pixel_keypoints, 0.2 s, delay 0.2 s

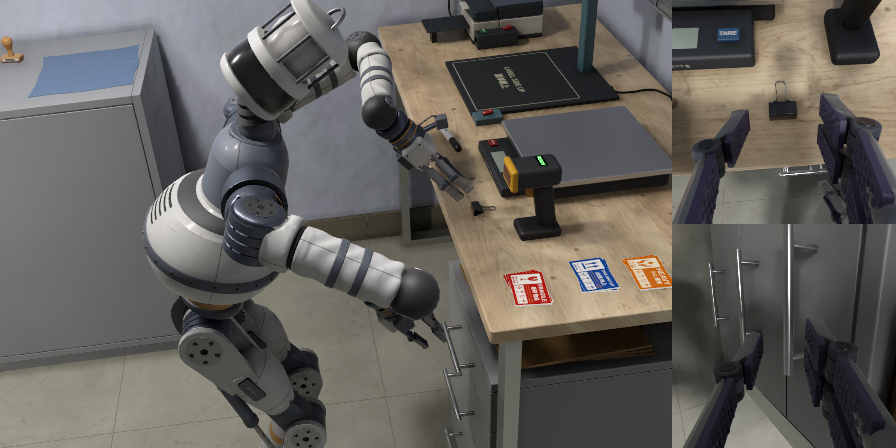R 204 243 1875, 61 53 59, 77 -56 -29, 34. L 253 -88 1792, 73 57 37, 2 53 -85, 56. Camera 1359, -9 -82 -56

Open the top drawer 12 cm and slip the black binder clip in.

R563641513588683512606662511 L582385493622452499615424498
